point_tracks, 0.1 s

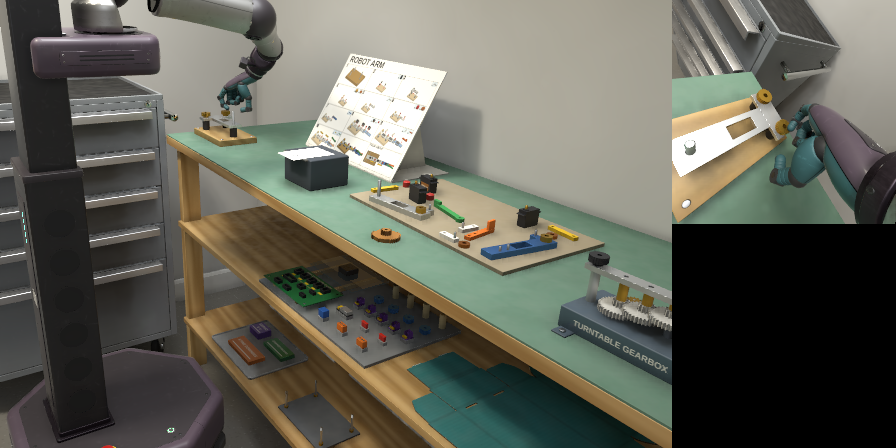R -314 -350 1955, -5 93 36, -90 -20 39, 25, tips 17 21 106, 16 79 108, 7 44 74, -10 40 66, -21 39 60. Base. Camera 1301, 4 -93 -36
0: (234.7, 72.8, 1.911)
1: (241.1, 112.7, 1.946)
2: (229.0, 110.8, 1.963)
3: (0.017, 0.021, 0.106)
4: (0.016, 0.079, 0.108)
5: (0.007, 0.044, 0.074)
6: (-0.010, 0.040, 0.066)
7: (-0.021, 0.039, 0.060)
base: (0.000, 0.000, 0.000)

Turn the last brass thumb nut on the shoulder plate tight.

0: (230.9, 75.5, 1.896)
1: (237.4, 115.5, 1.931)
2: (225.9, 113.8, 1.948)
3: (0.017, 0.021, 0.107)
4: (0.016, 0.074, 0.110)
7: (-0.021, 0.039, 0.059)
